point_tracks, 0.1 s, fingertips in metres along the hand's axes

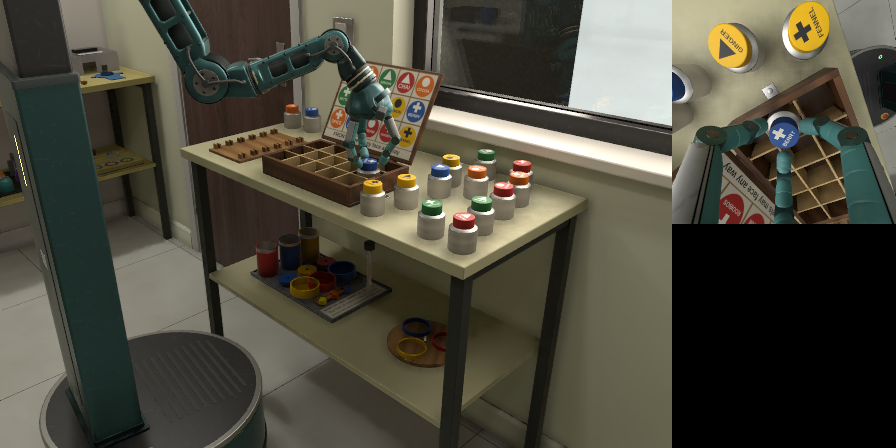R 70 -142 1331, 2 91 42, -96 -10 28, 44, tips 0 -30 152, 26 15 152, -27 15 152. Base. Camera 498, -1 -91 -42
0: (367.6, 101.4, 1.281)
1: (382.1, 157.9, 1.322)
2: (353.3, 155.7, 1.340)
3 thumb: (0.000, -0.030, 0.152)
4 index: (0.026, 0.015, 0.152)
5 middle: (-0.027, 0.015, 0.152)
base: (0.000, 0.000, 0.000)

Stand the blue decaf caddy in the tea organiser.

0: (363.4, 84.9, 1.282)
1: (378.7, 141.8, 1.323)
2: (348.8, 139.8, 1.341)
3 thumb: (0.000, -0.032, 0.152)
4 index: (0.028, 0.016, 0.152)
5 middle: (-0.027, 0.017, 0.152)
